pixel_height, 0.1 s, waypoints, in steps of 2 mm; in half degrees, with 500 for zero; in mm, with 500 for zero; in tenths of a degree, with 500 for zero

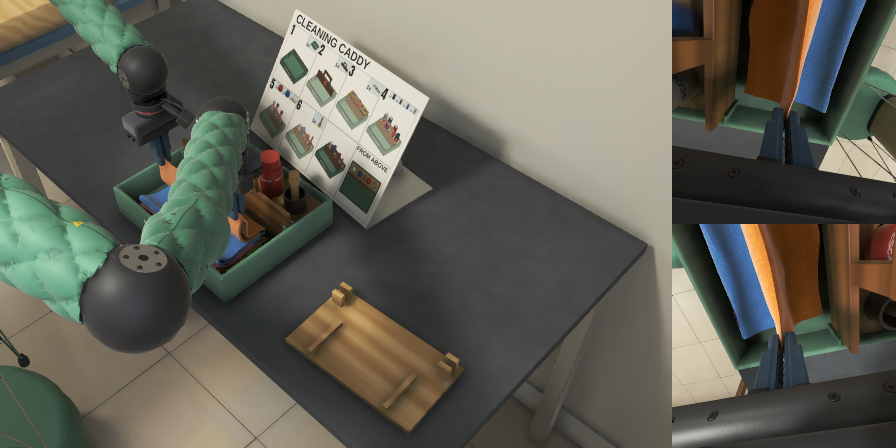R -190 992 978, 0 100 0, 70 0 71, 4. L -351 994 1132, 0 100 0, -70 0 -71, 4. Base. Camera 1929, 0 72 69, 100 0 0

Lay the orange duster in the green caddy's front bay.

R227224458500498501496 L157169458500499499496 B500501500
